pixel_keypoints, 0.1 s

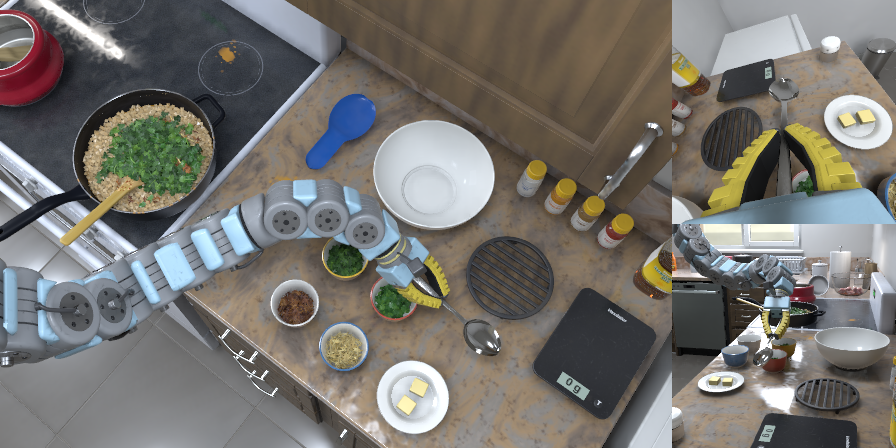R 191 137 1272, 65 64 41, -56 77 -31, 3. Base. Camera 1375, -1 -38 -92

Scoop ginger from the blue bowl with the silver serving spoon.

R562549500603603499599614501 B451503527
